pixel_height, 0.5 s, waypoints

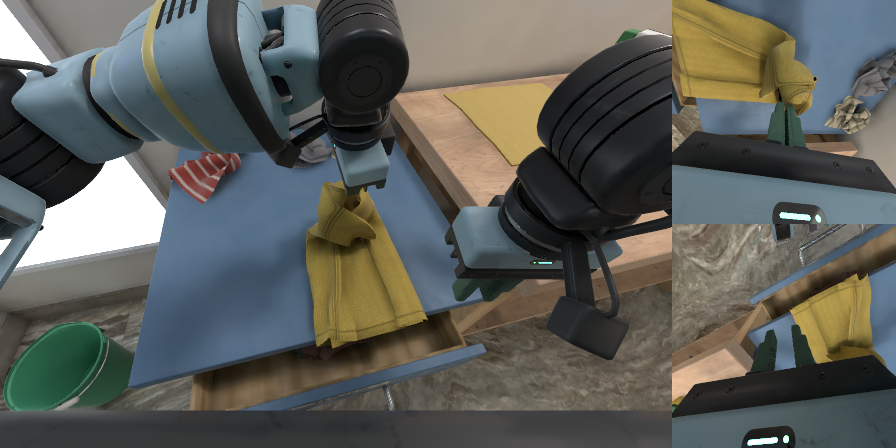R 163 287 128, 0 100 0, -100 0 1, 22. L 24 279 294, 3 96 27, -25 -25 94, 2. Base. Head 0 52. Camera 568, 0 79 62, 100 0 0

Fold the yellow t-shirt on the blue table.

R475289281 L356195292503499502503 B500500500
